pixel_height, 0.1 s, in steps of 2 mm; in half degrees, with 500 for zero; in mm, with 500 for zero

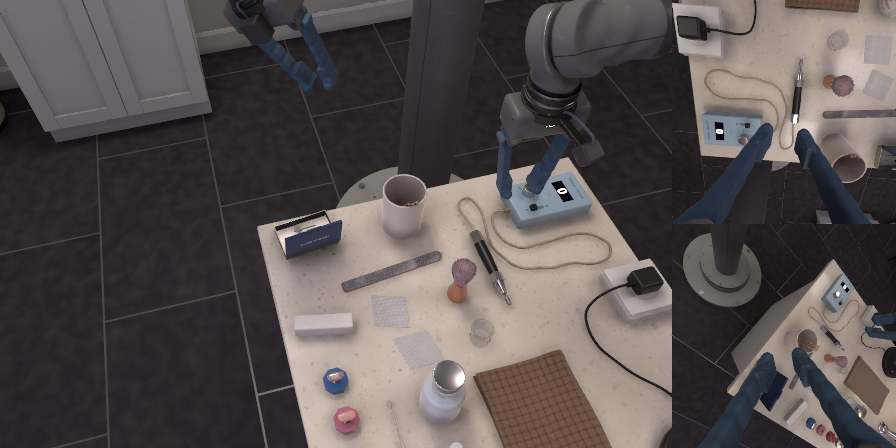R -38 585 706, 48 88 1, 81 -44 -37, 22. L 254 676 575, 1 100 1, -99 1 -17, 29. Camera 1611, -2 80 60, 100 2 0

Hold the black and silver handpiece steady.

R315102505500507481498 L502215443499491501500
